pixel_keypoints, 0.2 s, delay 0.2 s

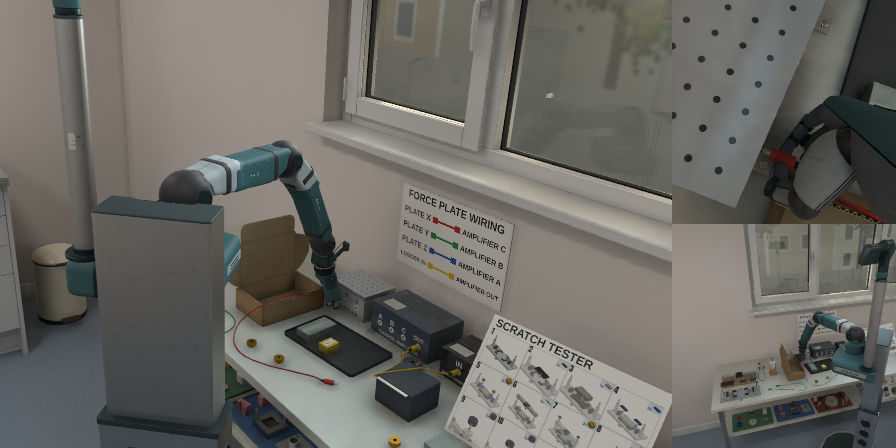R -23 236 2127, -16 41 90, 32 88 -34, 3, tips 18 34 106, 19 57 108, 6 45 63. Base. Camera 1012, 6 -93 -36

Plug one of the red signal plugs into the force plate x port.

R499593500493606500494612502t501505498i501495498m500499500
